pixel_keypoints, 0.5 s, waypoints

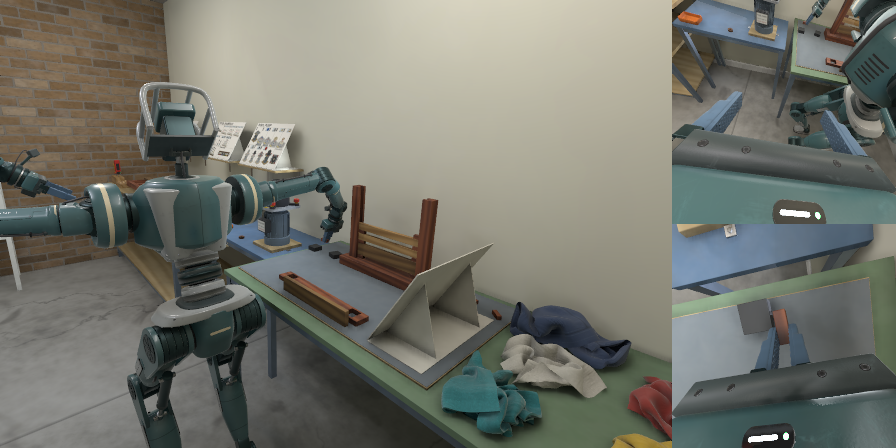R -48 77 1803, -31 79 52, 72 -16 67, 15. L -894 -97 1188, 64 37 67, 64 23 -73, 110. Base. Camera 620, 3 -96 -26

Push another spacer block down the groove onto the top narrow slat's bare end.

R489436460480467465483467459 L190431500 B500500500
